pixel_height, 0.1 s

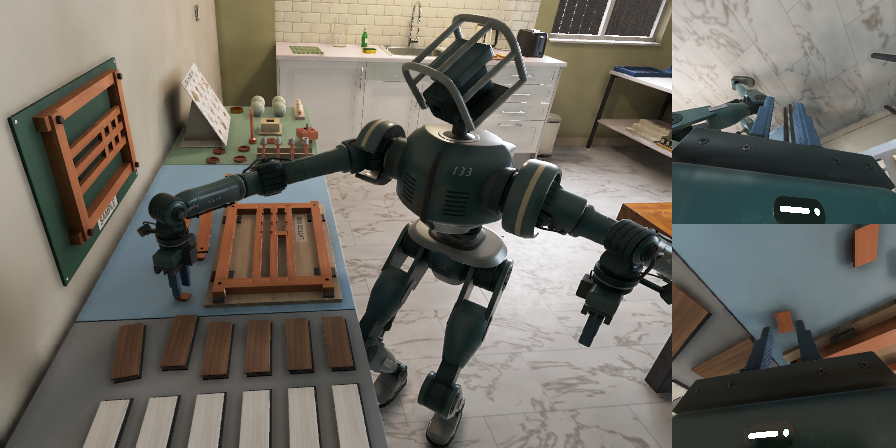R -336 672 829, 1 100 0, 20 0 98, 32. L 510 581 619, 0 100 0, -66 0 -75, 28. Base. Camera 712, 2 50 86, 100 -5 0

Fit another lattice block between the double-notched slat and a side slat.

R180287035500500501500 L588333131 B500500500
